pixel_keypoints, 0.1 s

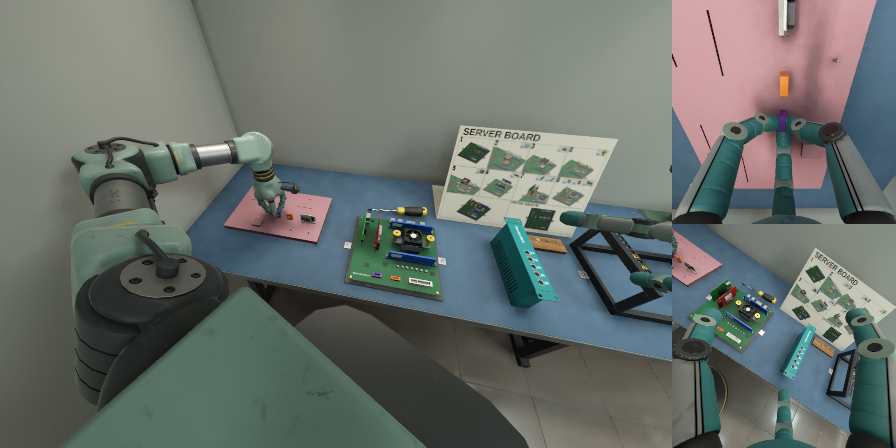R 368 0 274, -6 -20 98, 99 8 7, 142, tips 0 -82 147, 71 41 147, -71 41 147. L -207 -38 761, 0 67 74, 31 71 -64, 1, tips 0 8 146, 10 -7 146, -5 -3 145. Base. Head 38 48. Camera 578, 0 -66 -75

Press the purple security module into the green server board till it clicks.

R924549501737491500853506500 L430437492439486485437474501t500478485i474518479m523514480 B500500500
